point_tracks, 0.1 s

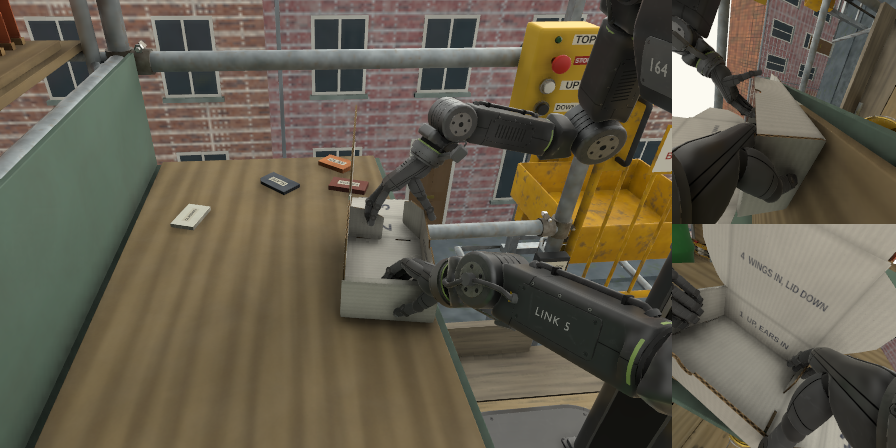R 121 -8 886, 7 94 33, -100 8 0, 81, tips 12 -18 100, 17 96 101, 5 97 101, -12 95 100, -24 94 82. L 96 127 731, -58 65 50, 0 61 -79, 5, tips 13 -31 103, 17 -48 104, 3 -50 104, -11 -51 102, -23 -52 91. Base. Camera 559, 1 -83 -56
0: (398.3, 155.1, 0.846)
1: (427.0, 216.7, 0.886)
2: (373.3, 220.8, 0.886)
3: (0.012, -0.018, 0.100)
4: (0.017, 0.096, 0.101)
5: (0.005, 0.097, 0.101)
6: (-0.012, 0.095, 0.100)
7: (-0.024, 0.094, 0.082)
10: (451.8, 258.1, 0.672)
11: (398.1, 311.8, 0.721)
12: (396.4, 299.7, 0.741)
13: (0.013, -0.031, 0.103)
14: (0.017, -0.048, 0.104)
15: (0.003, -0.050, 0.104)
16: (-0.011, -0.051, 0.102)
17: (-0.023, -0.052, 0.091)
base: (0.000, 0.000, 0.000)

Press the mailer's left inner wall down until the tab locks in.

0: (398.1, 155.2, 0.846)
1: (427.0, 216.7, 0.886)
2: (373.2, 221.0, 0.886)
3: (0.012, -0.018, 0.099)
4: (0.017, 0.096, 0.100)
5: (0.003, 0.097, 0.102)
6: (-0.010, 0.098, 0.098)
7: (-0.024, 0.095, 0.081)
10: (451.0, 263.8, 0.677)
11: (397.3, 315.2, 0.729)
12: (396.0, 305.5, 0.745)
13: (0.014, -0.043, 0.099)
14: (0.017, -0.044, 0.102)
15: (0.003, -0.046, 0.103)
16: (-0.010, -0.047, 0.101)
17: (-0.023, -0.051, 0.091)
